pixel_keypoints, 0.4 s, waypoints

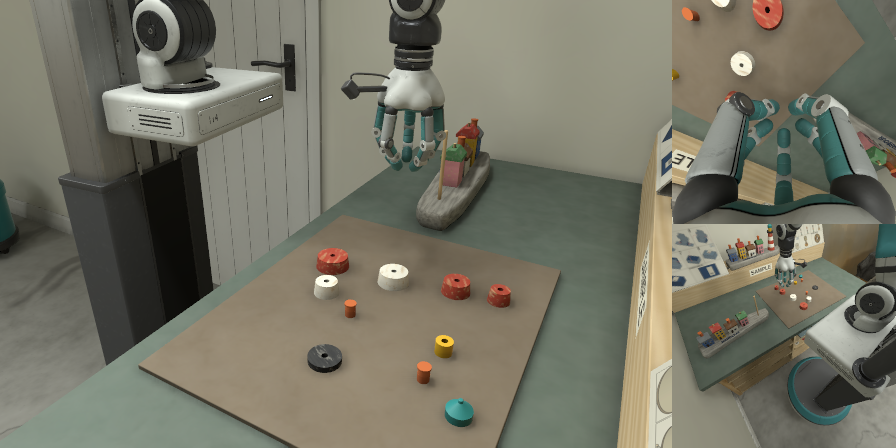R 118 -110 856, 0 89 45, 71 -31 63, 30, tips 0 -23 146, 21 -7 146, 14 18 146, -13 18 147, -22 -7 146. Base. Camera 1292, 1 -90 -44

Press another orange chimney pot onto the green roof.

R537371379522496382547479390i500500500m500500500r500500500l500500500 B500500500
